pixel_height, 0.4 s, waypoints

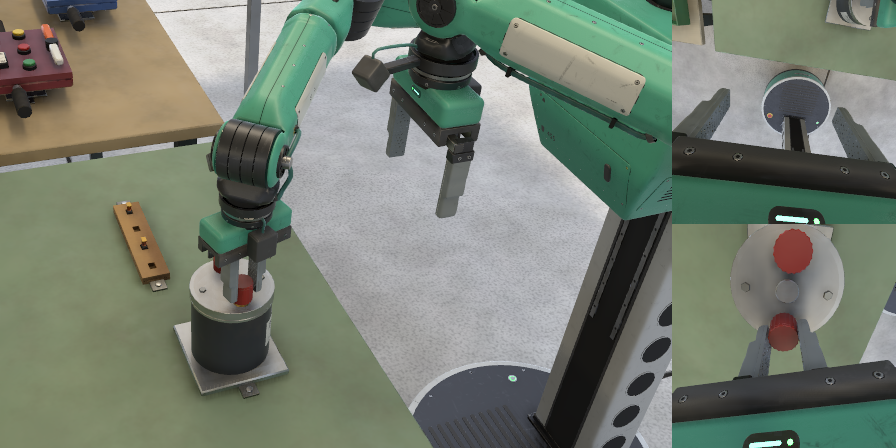R -48 755 851, -1 100 1, 76 0 65, 28. L 144 514 785, 0 100 0, -40 0 92, 110. Camera 914, 6 60 80, 100 -10 0

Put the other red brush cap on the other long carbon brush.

R241284158498605502472 L419173400500500500500
